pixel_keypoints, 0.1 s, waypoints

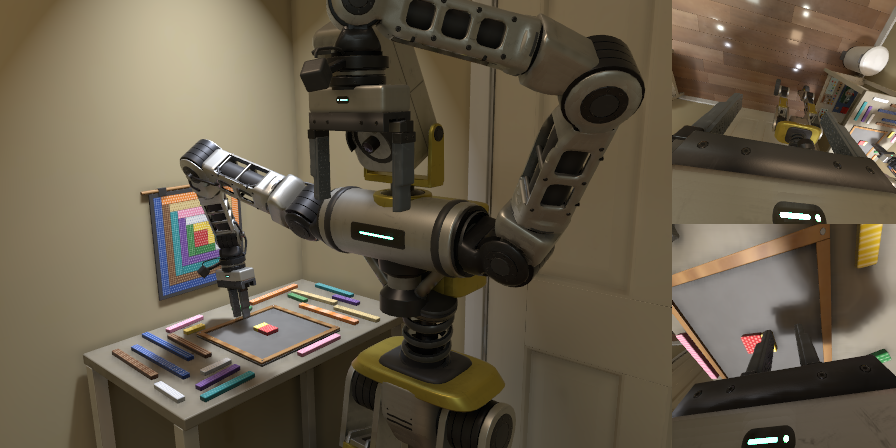R -253 238 1566, 15 98 11, -72 3 70, 30. L 27 -34 669, 3 97 22, -72 -14 68, 110. Base. Camera 628, -3 -97 -22

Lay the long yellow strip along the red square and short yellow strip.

R366569502378636504368631504 L520294500 B500500500
